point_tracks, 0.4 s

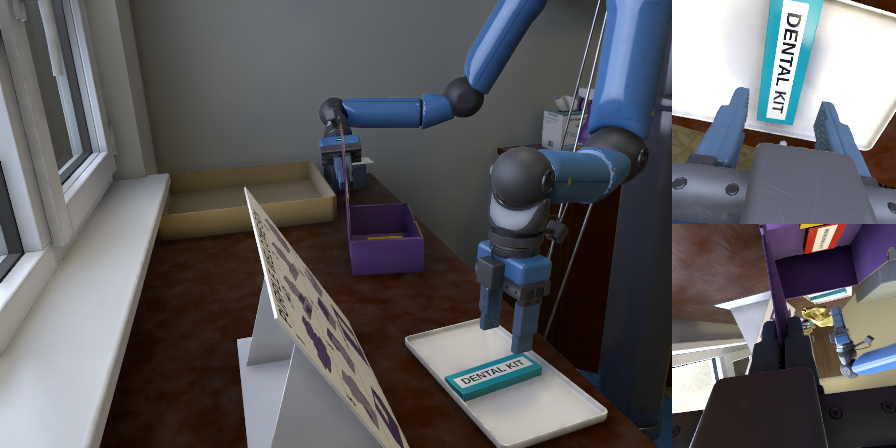R 23 -97 1290, 13 81 -57, 99 -11 5, 8. L 237 150 792, 1 94 33, -39 -30 87, 59. Base. Camera 503, -5 -94 -34
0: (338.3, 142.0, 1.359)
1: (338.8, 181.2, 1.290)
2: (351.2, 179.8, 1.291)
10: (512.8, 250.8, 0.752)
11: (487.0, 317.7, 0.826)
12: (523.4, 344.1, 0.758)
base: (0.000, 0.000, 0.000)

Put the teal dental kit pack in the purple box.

0: (338.2, 142.0, 1.359)
1: (340.6, 180.9, 1.290)
2: (349.3, 180.0, 1.291)
10: (508.1, 259.5, 0.754)
11: (484.1, 326.7, 0.825)
12: (517.3, 351.6, 0.761)
